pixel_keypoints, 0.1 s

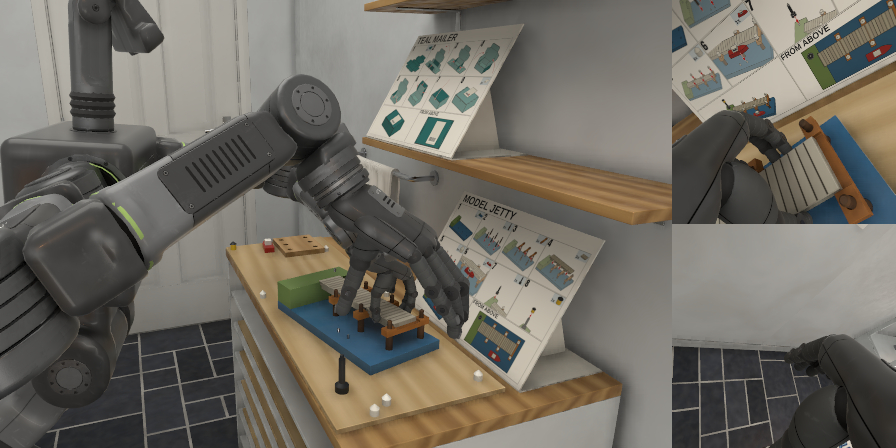R 65 91 563, 0 96 28, 97 7 -24, 96, tips 15 -12 123, 21 106 124, 4 106 125, -13 107 122, -28 104 102. L 113 175 1078, -2 96 28, -83 15 -54, 57, tips 15 -8 124, 24 -80 125, 6 -80 125, -10 -43 56, -22 -42 51. Base. Camera 1295, 0 -96 -27

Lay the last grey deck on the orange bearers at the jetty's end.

R564462500507619500616637500 L558538498538629496570615500t500505500i500493500m500493500r500501501l500501501 B500500500
